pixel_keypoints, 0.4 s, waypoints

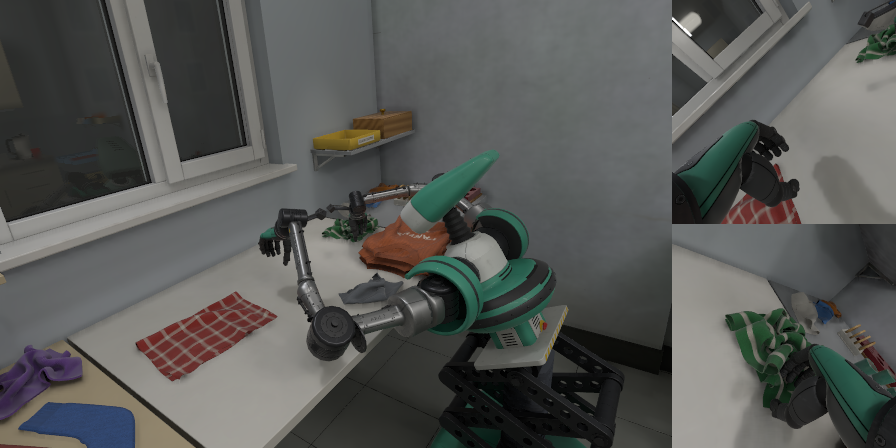R 80 49 1710, 9 90 42, -1 -42 91, 33, tips 15 23 124, 21 71 125, 4 72 125, -13 70 122, -28 72 109. L -169 99 1259, -5 85 52, 56 45 -69, 43, tips 15 -18 124, 21 -76 125, 4 -76 125, -13 -77 121, -28 -79 109. Base. Camera 1442, -9 -93 -35

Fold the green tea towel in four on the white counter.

R516478501518519510518516493t502521496i500487498m500491499r500493500l500494500 L444497501450556498439538503t500500500i500500500m500501500r500501500l500500500 B500500500
